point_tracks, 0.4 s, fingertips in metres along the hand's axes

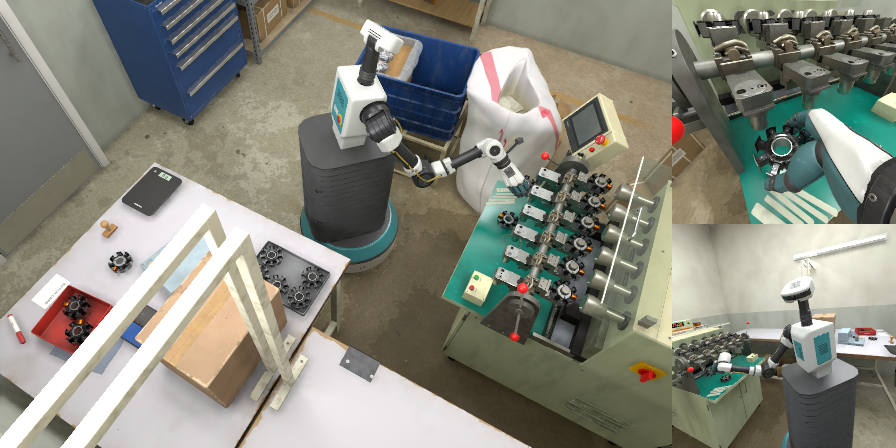R 804 -170 2019, 61 34 71, 23 79 -57, 80, tips 14 0 125, 21 95 125, 4 95 125, -13 87 122, -28 91 109. Base. Camera 2469, 0 -53 -85
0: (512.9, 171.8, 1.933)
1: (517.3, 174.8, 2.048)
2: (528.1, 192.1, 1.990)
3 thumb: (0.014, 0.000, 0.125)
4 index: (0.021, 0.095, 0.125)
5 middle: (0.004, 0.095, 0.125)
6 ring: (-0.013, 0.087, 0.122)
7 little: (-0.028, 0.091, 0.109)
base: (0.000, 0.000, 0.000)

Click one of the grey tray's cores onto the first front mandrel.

0: (515.8, 172.0, 1.931)
1: (520.9, 176.3, 2.041)
2: (530.1, 191.0, 1.992)
3 thumb: (0.018, 0.059, 0.111)
4 index: (0.020, 0.060, 0.123)
5 middle: (0.005, 0.075, 0.123)
6 ring: (-0.012, 0.083, 0.121)
7 little: (-0.028, 0.092, 0.109)
